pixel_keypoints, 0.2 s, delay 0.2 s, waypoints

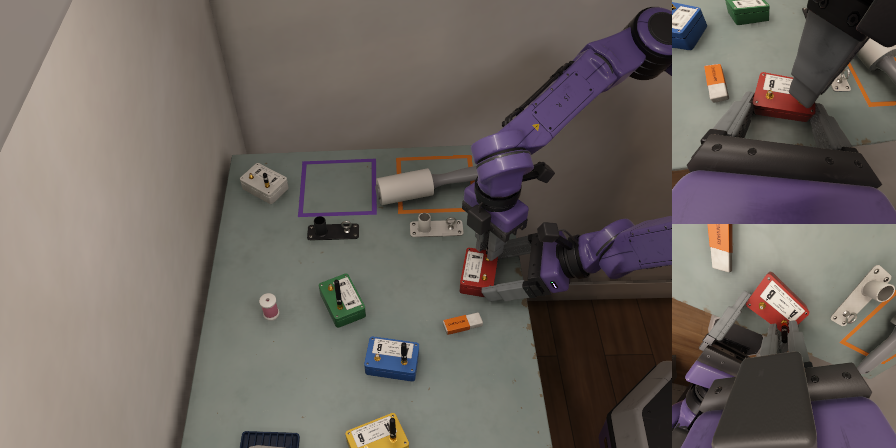R 257 38 1195, 8 64 76, -61 -57 55, 15. L 269 82 1210, -79 21 58, 25 -75 62, 79. Base. Camera 1815, -8 -65 -76

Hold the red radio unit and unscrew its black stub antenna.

R658460500655537503647527496 L726551500660540497654603502 B500500500
